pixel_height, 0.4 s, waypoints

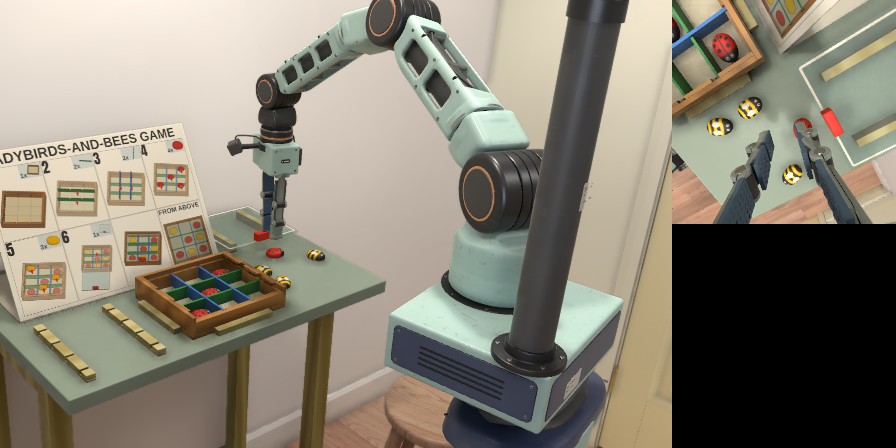R -81 645 1517, 0 100 -1, -47 1 88, 30. Camera 731, 3 38 92, 100 -8 0

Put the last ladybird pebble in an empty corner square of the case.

R278229062501504500500
